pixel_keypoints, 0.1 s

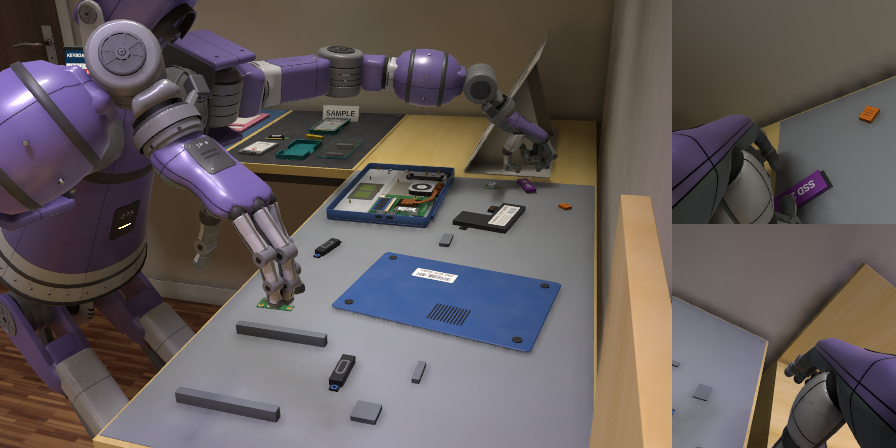R -89 46 651, 5 92 39, 82 18 -54, 96, tips 15 -12 123, 21 106 124, 4 106 125, -13 107 122. L 411 -109 1426, 5 92 39, -100 6 0, 18, tips 17 -24 107, 17 -70 108, 7 -44 74, -10 -40 66. Base. Camera 514, -5 -92 -39

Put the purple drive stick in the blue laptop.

R395394500 L692349503681432503696430503t500500500m500500499r500500500
